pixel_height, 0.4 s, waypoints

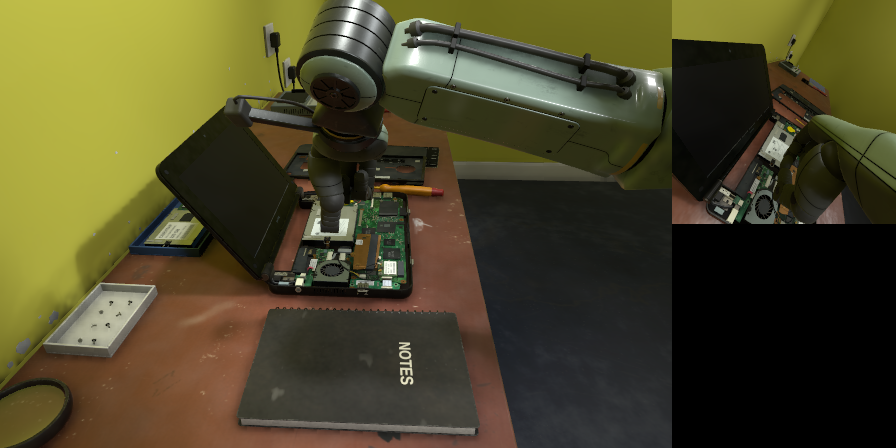R -16 295 529, -8 100 2, 12 -1 99, 0, tips 22 47 128, 26 62 130, 8 53 78, -13 50 70. Camera 359, -2 49 87, 100 4 0

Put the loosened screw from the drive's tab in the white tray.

R265287078507477524500t501502499i501497498m500500501r500500500
